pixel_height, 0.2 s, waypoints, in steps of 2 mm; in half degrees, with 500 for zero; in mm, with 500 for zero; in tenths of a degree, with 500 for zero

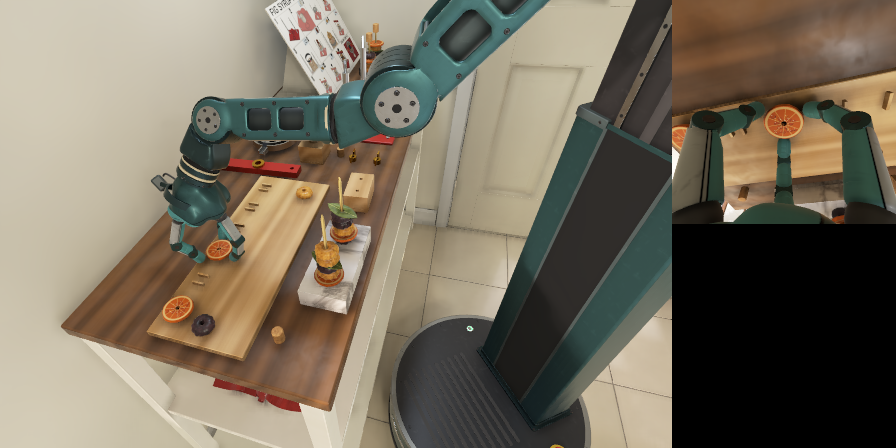R -249 488 470, 0 100 0, 86 0 51, 53, tips 0 -35 152, 30 17 153, -31 18 153. Base. Camera 1356, -5 69 73, 100 7 0

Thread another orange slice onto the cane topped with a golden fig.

R217247434500500500492t500504500i496497500m504497500 B500500500
